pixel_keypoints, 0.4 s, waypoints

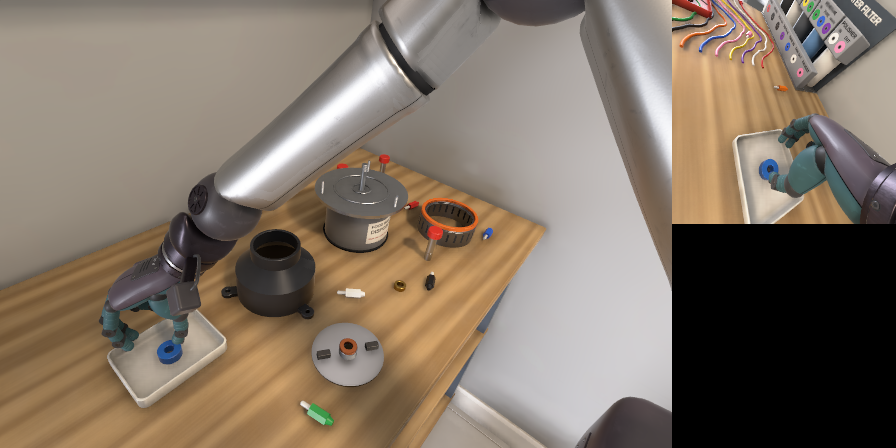R -249 154 498, -8 81 58, -99 -2 -12, 47, tips 15 16 124, 24 78 125, 6 78 126, -10 40 66, -21 40 60. Base. Camera 483, 8 -81 -58

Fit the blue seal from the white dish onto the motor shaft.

R315592544355680537310682538t500500500i500500500m500500500r500500500l499500499 B500499500
